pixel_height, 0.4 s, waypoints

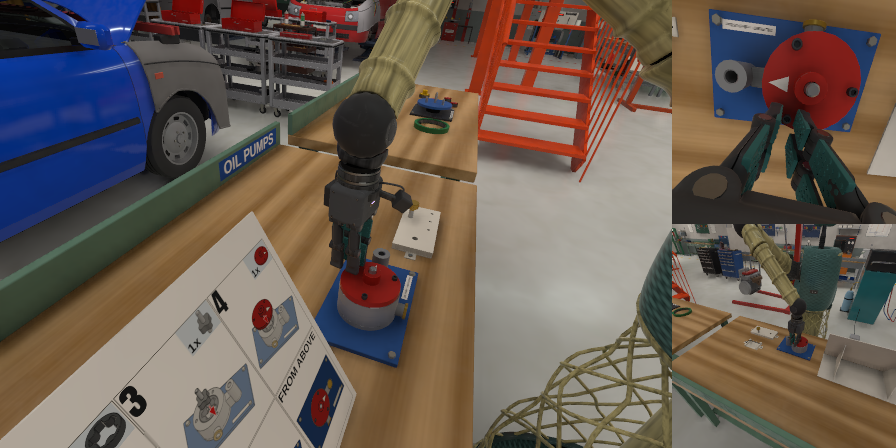R 53 385 486, 1 100 0, -48 0 -88, 16. Base. Camera 477, 4 55 84, 100 -8 0

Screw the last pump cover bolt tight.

R348259092500399500500 B500500500
